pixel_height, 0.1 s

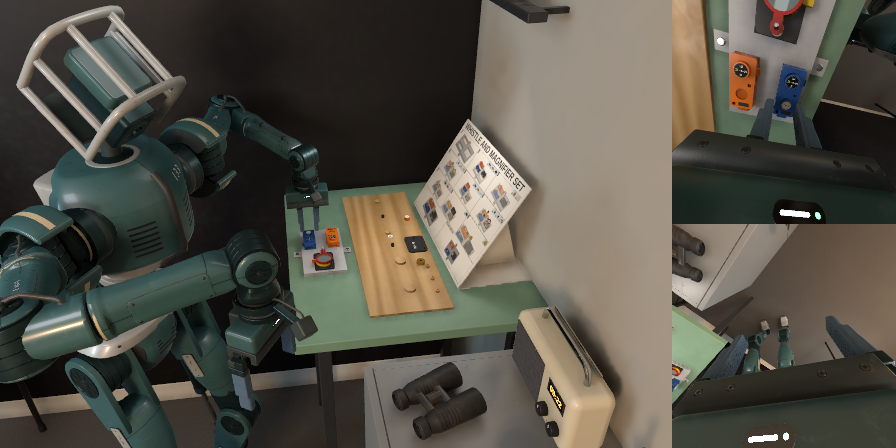R -127 644 609, 0 100 0, -43 0 -90, 110. L -109 849 1331, 0 100 0, -99 0 -12, 28. Base. Camera 904, -2 54 84, 100 4 0

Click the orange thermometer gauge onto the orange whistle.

R268371260 L321221059500496500500 B500500500
